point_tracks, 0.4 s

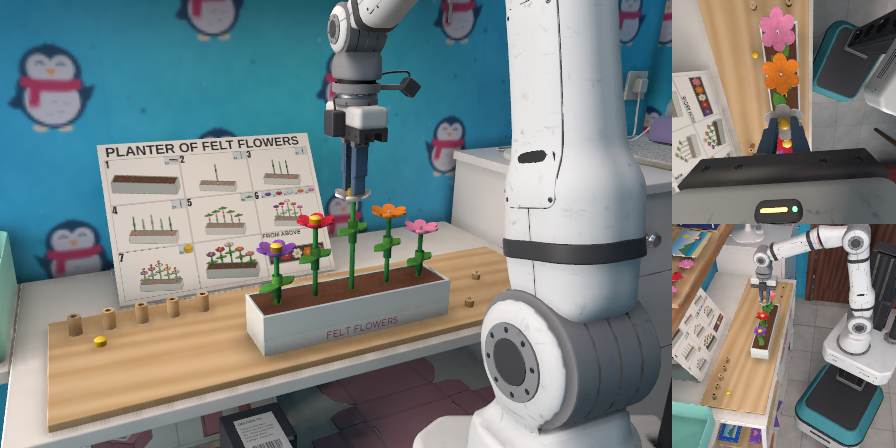R 27 -60 852, -2 95 31, 44 29 -85, 17. Base. Camera 454, 1 -95 -31
0: (354.9, 103.7, 0.814)
1: (347.3, 181.1, 0.868)
2: (358.5, 186.6, 0.836)
base: (0.000, 0.000, 0.000)

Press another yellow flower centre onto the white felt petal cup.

0: (354.9, 108.8, 0.817)
1: (349.7, 186.8, 0.863)
2: (355.8, 189.9, 0.846)
